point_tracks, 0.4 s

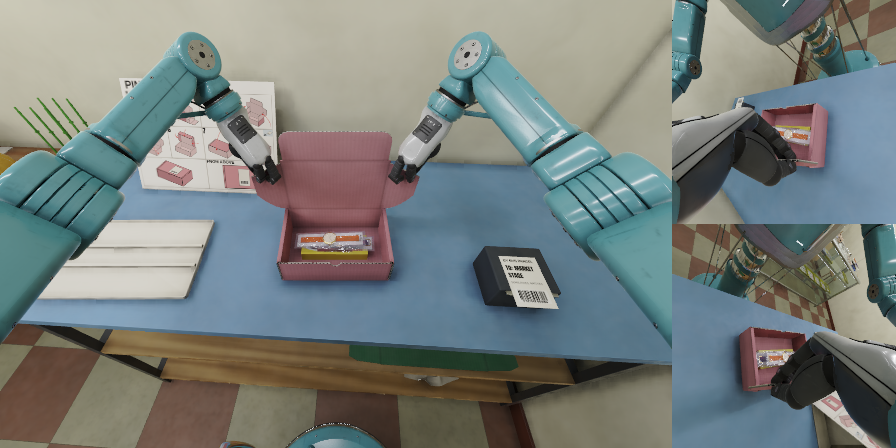R 152 -98 572, 0 42 91, -76 59 -28, 2, tips 13 35 123, 20 45 124, 5 58 124. L -157 -97 572, 0 43 90, -76 -59 28, 1, tips 13 -36 123, 20 -46 122, 5 -58 124. Base. Head 0 50. Camera 574, 0 -64 -76
0: (424.7, 135.1, 0.463)
1: (411.2, 173.3, 0.575)
2: (404.1, 178.9, 0.569)
3: (0.013, 0.035, 0.123)
4: (0.020, 0.045, 0.124)
5: (0.005, 0.058, 0.124)
10: (242.6, 135.1, 0.464)
11: (256.7, 173.7, 0.575)
12: (263.6, 179.2, 0.569)
13: (0.013, -0.036, 0.123)
14: (0.020, -0.046, 0.122)
15: (0.005, -0.058, 0.124)
base: (0.000, 0.000, 0.000)
head: (0.000, 0.871)

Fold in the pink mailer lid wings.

0: (423.9, 138.9, 0.456)
1: (410.7, 177.3, 0.567)
2: (403.5, 182.1, 0.562)
3: (0.019, 0.063, 0.111)
4: (0.019, 0.029, 0.114)
5: (0.004, 0.050, 0.120)
10: (243.4, 138.8, 0.456)
11: (257.6, 177.2, 0.567)
12: (264.8, 182.0, 0.562)
13: (0.019, -0.061, 0.112)
14: (0.019, -0.031, 0.115)
15: (0.005, -0.048, 0.120)
head: (0.002, 0.870)
